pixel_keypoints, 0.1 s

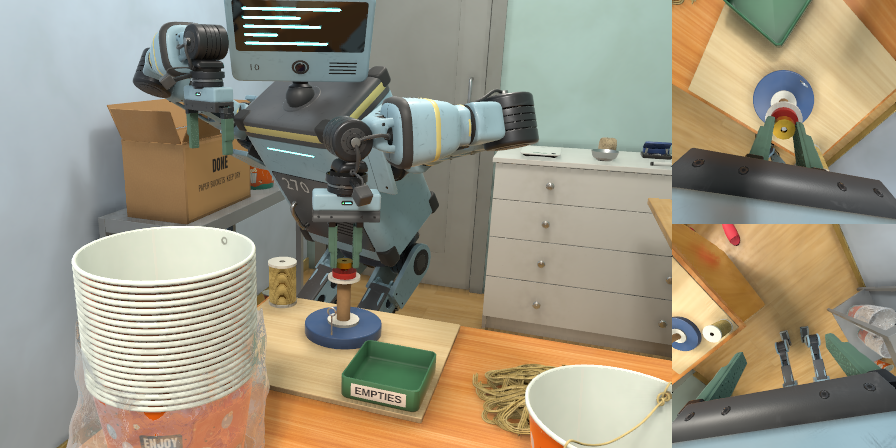R -264 -165 1267, -1 96 27, -72 -20 67, 110. L 15 62 1036, -2 96 27, -100 -1 -6, 27. Base. Camera 485, 2 -96 -27

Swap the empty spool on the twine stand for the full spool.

R372295500 L509450499503554496512551504
